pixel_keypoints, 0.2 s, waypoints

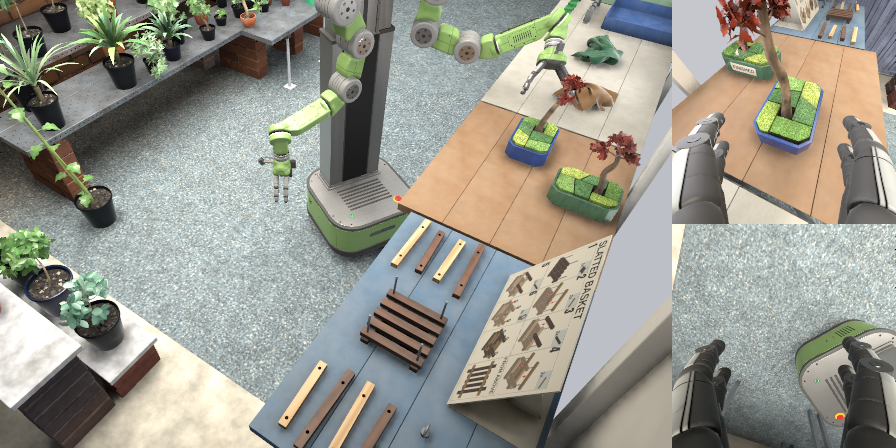R -209 -150 1916, -3 68 73, 6 -73 68, 126, tips 18 -74 147, 18 74 147, -18 74 147, -18 -74 147. L 721 -452 1634, -18 98 -9, -98 -16 13, 126, tips 18 74 147, 18 -74 147, -18 -74 147, -18 74 147. Base. Camera 1854, 2 -68 -73

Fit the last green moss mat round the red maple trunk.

done
